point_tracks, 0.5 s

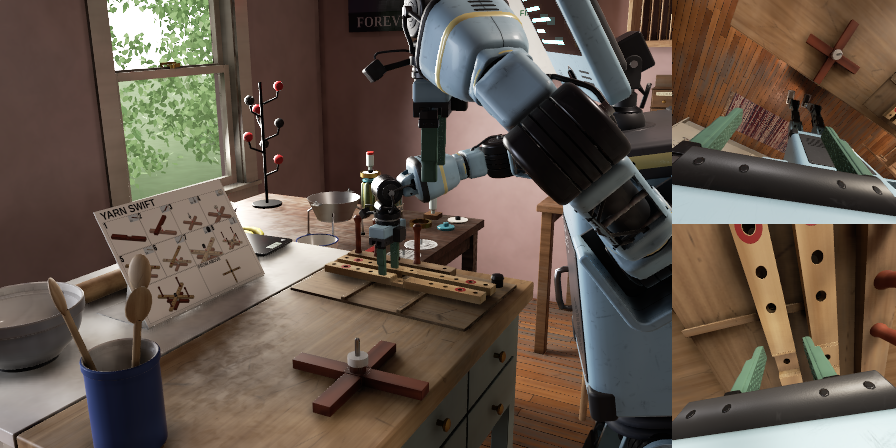R 138 113 1752, 4 96 27, 58 -24 78, 52. L 140 -85 950, 3 96 27, 24 -27 93, 110. Base. Camera 645, -3 -96 -27
0: (386.6, 222.0, 1.720)
1: (380.5, 270.1, 1.725)
2: (394.5, 262.0, 1.780)
10: (434.1, 77.5, 0.917)
11: (437.5, 155.5, 1.011)
12: (428.1, 172.7, 0.889)
base: (0.000, 0.000, 0.000)

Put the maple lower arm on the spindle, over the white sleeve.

0: (385.3, 231.0, 1.724)
1: (379.1, 279.0, 1.729)
2: (393.2, 270.7, 1.785)
10: (434.1, 77.5, 0.918)
11: (437.5, 155.5, 1.011)
12: (428.0, 172.7, 0.890)
